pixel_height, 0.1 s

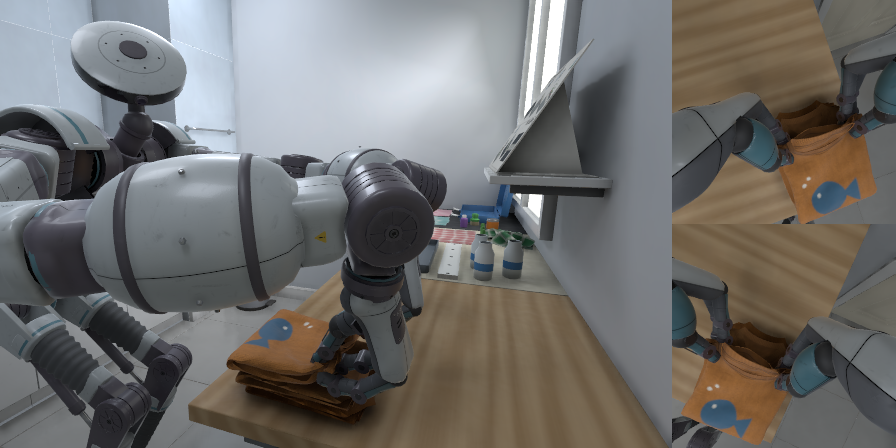R -1 285 461, -60 66 46, 65 73 -19, 0, tips 21 40 154, 30 60 154, 6 60 154. L 37 285 589, -76 65 -4, -64 -74 20, 1, tips 22 -42 155, 31 -64 155, 6 -64 155. Base. Camera 358, 0 19 98, 100 -1 0

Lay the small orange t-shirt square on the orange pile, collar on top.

R337368071500499501500t505540484i498479489m501489494 L359326071500499501499t504460483i497526488m501512494 B500500500
